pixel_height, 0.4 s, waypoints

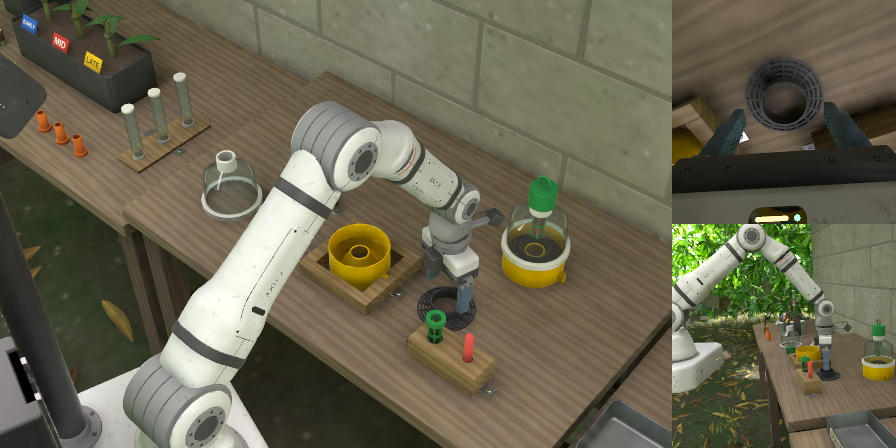R 148 1315 1171, 0 100 1, 48 0 -88, 86. Camera 1371, -3 70 72, 100 4 0

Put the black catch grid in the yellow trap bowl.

R445301019499500500469
